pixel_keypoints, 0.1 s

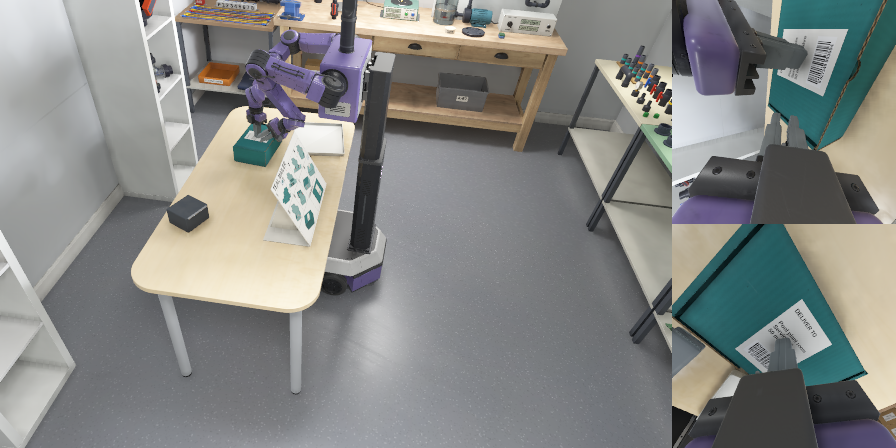R -383 -439 2308, -6 75 66, -76 -46 46, 0. L -349 -406 2214, -83 29 49, 52 72 45, 12. Base. Camera 1315, 6 -75 -66

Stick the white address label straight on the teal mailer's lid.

R420334501423367501420365501 L431354475415376478410368479 B500500500
